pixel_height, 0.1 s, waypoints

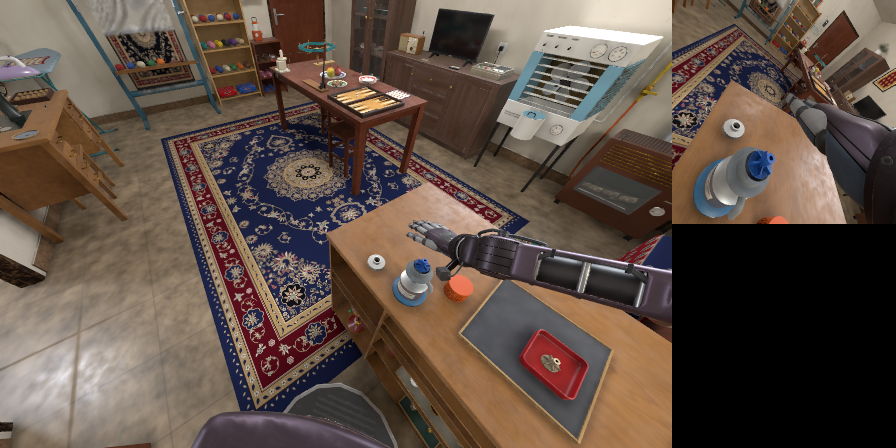R 228 478 320, -3 99 13, -25 -13 96, 25, tips 47 87 64, 22 120 82, 4 129 85, -15 121 82, -33 103 72. Base. Camera 669, 0 75 66, 100 0 0

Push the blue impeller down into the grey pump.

R420255173517508503499t500500500i500500500m500500500r500500500l499500500 B500500500
